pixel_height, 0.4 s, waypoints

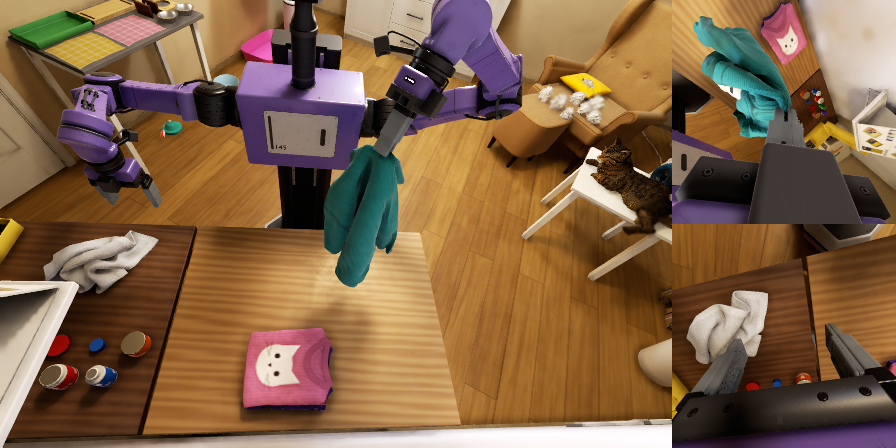R -449 639 478, 0 100 0, 100 0 0, 94. L 118 349 406, -37 85 -39, -58 -53 -61, 2. Base. Camera 883, 8 82 56, 100 -10 0

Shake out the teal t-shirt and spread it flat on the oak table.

R144200246507512489497 L385147534502495502498 B500500500
